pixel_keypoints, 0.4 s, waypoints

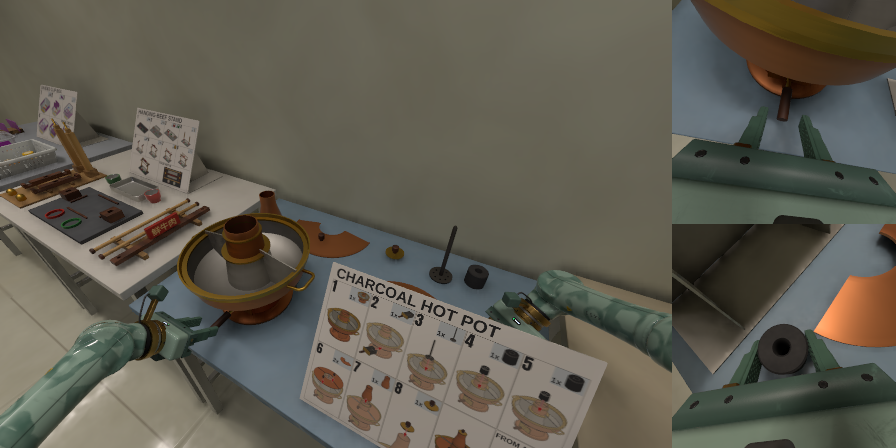R 328 293 638, -66 72 21, -36 -55 76, 57. L -305 237 655, 35 17 92, 88 28 -39, 44. Base. Head -16 36. Camera 642, 0 -81 -59

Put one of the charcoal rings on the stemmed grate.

R687638495656710501634671489 L318666494377659495358643495 B500500500 E500501
